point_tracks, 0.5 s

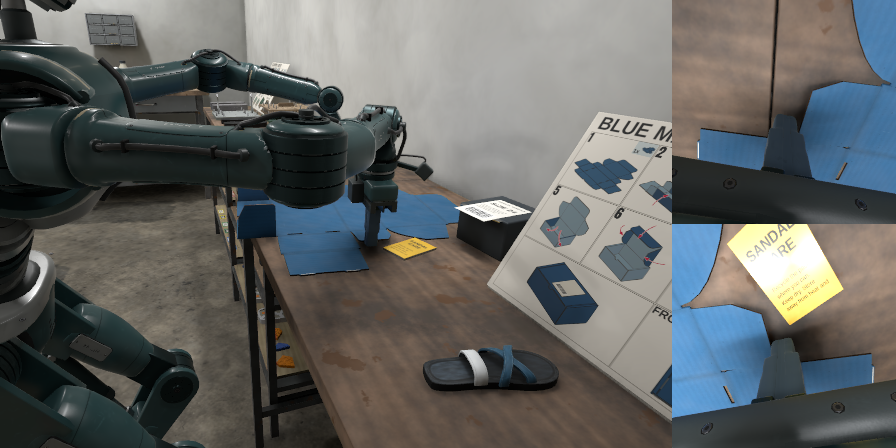R 64 27 801, -3 91 40, 22 40 -89, 0. L -15 -113 1148, -1 94 33, 21 33 -92, 0. Base. Camera 339, 2 -93 -37
0: (374.7, 175.1, 0.753)
1: (368.5, 235.3, 0.810)
2: (371.6, 240.0, 0.792)
10: (329.8, 134.0, 1.108)
11: (330.2, 180.9, 1.138)
12: (328.7, 179.1, 1.157)
base: (0.000, 0.000, 0.000)

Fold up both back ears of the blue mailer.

0: (378.5, 178.3, 0.731)
1: (366.7, 227.3, 0.817)
2: (369.3, 234.5, 0.803)
10: (327.9, 131.7, 1.128)
11: (331.1, 177.9, 1.124)
12: (329.6, 178.4, 1.144)
